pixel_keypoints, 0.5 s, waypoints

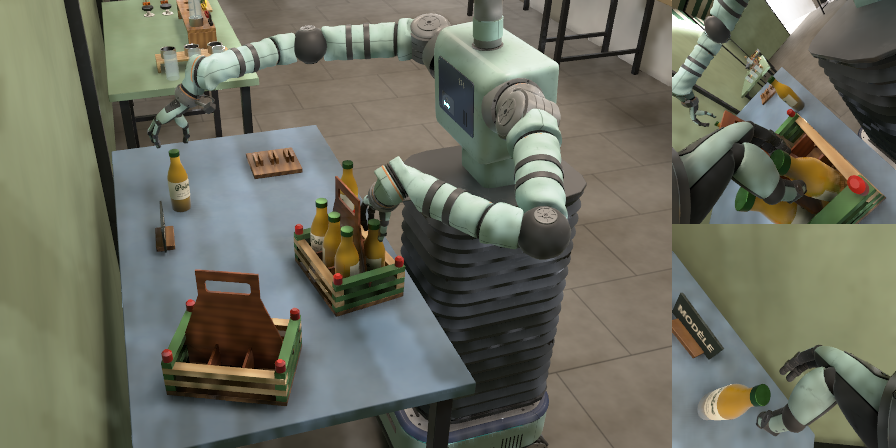R -411 -207 1845, -3 75 67, -96 16 -22, 54, tips 13 7 104, 18 73 105, 3 73 105. L 83 14 1561, -1 83 55, 43 50 -75, 35, tips 13 -15 104, 18 -64 105, 3 -63 105. Base. Camera 1019, -1 -84 -54

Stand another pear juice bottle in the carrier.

R332332509348390507329393510t500515500i500485500m500486500 L540416489545502488532480491t500500500i500499500m500500500
